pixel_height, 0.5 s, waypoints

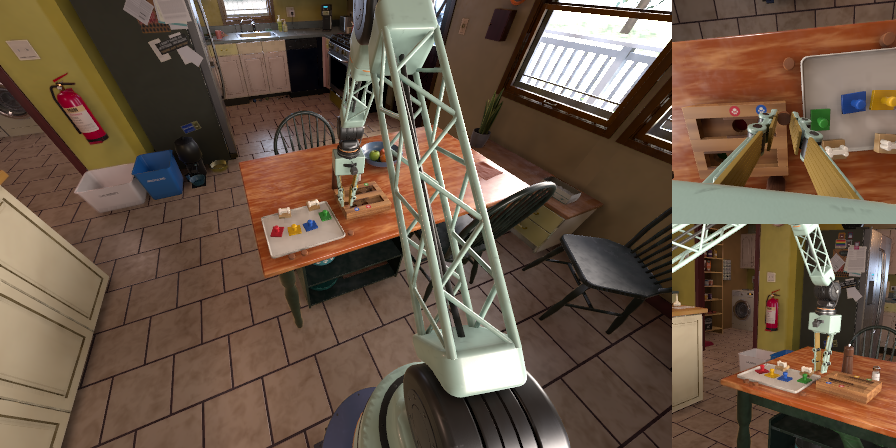R 48 733 873, 0 100 -2, -99 -1 -15, 25. Camera 838, 0 71 70, 100 0 0

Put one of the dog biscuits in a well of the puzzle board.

R353197086502479499499
